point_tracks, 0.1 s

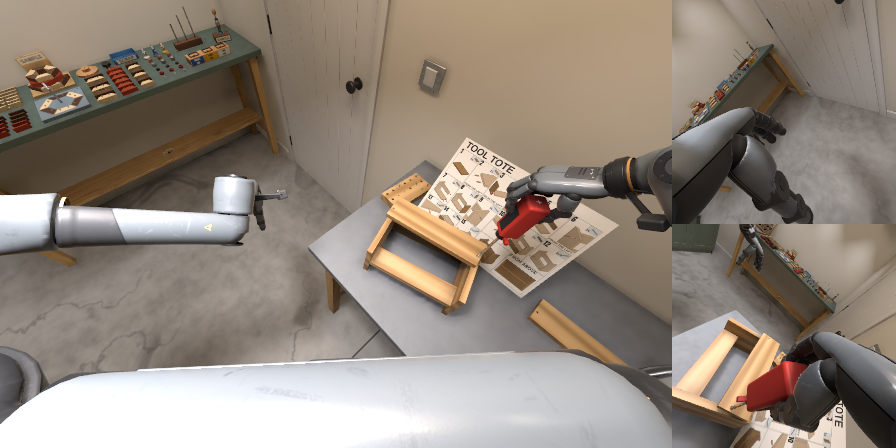R 397 -24 531, 1 52 85, -75 -56 36, 36, tips 12 20 123, 26 73 124, 6 73 124, -14 43 57. L -218 -41 712, -1 53 85, 34 80 -50, 96, tips 17 11 122, 29 -104 124, 6 -104 125, -18 -104 121. Base. Head -2 58. Camera 781, 0 -53 -85
0: (569.9, 171.4, 0.429)
1: (539.4, 219.0, 0.521)
2: (512.0, 204.3, 0.541)
3: (0.012, 0.020, 0.123)
4: (0.026, 0.073, 0.124)
5: (0.006, 0.073, 0.124)
6: (-0.014, 0.043, 0.057)
10: (244.5, 179.0, 0.610)
11: (261.1, 224.8, 0.683)
12: (253.3, 192.9, 0.741)
13: (0.017, 0.011, 0.122)
14: (0.029, -0.104, 0.124)
15: (0.006, -0.104, 0.125)
16: (-0.018, -0.104, 0.121)
base: (0.000, 0.000, 0.000)
head: (-0.043, 1.008)

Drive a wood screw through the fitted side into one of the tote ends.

0: (572.6, 169.2, 0.423)
1: (537.9, 215.7, 0.518)
2: (517.4, 204.8, 0.533)
3: (0.021, 0.062, 0.106)
4: (0.024, 0.049, 0.117)
5: (0.006, 0.053, 0.117)
6: (-0.013, 0.043, 0.057)
10: (244.5, 179.0, 0.610)
11: (261.1, 224.9, 0.683)
12: (253.3, 192.9, 0.741)
15: (0.006, -0.104, 0.124)
16: (-0.018, -0.105, 0.121)
